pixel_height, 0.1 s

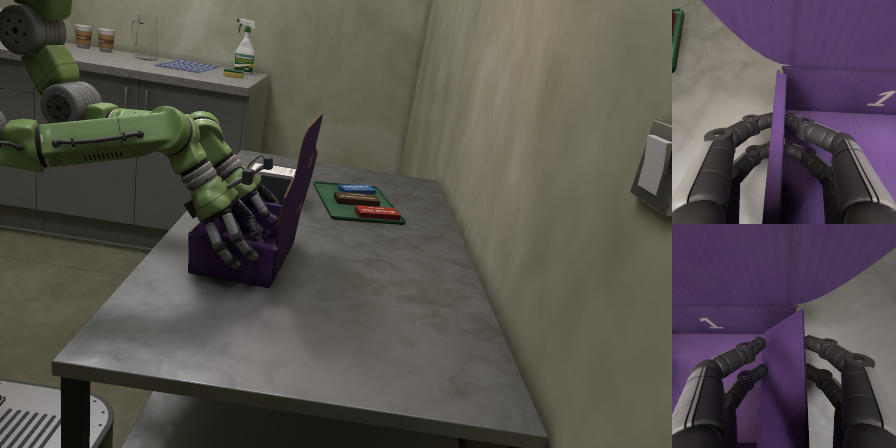R -98 440 1014, 61 79 -4, -8 1 -100, 40, tips 18 -27 147, 18 29 147, -18 28 147, -18 -28 147. L -68 467 1234, 69 72 -5, -9 1 -100, 5, tips 19 6 144, 18 -15 144, -18 -15 144, -18 7 141. Base. Camera 496, 5 34 94, 99 -15 0

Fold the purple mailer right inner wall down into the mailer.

R248253054498501497492t500505500i500499500m500495500r500502499 L273228025499501498496t500493497i499510496m499509496r499499499 B500500500
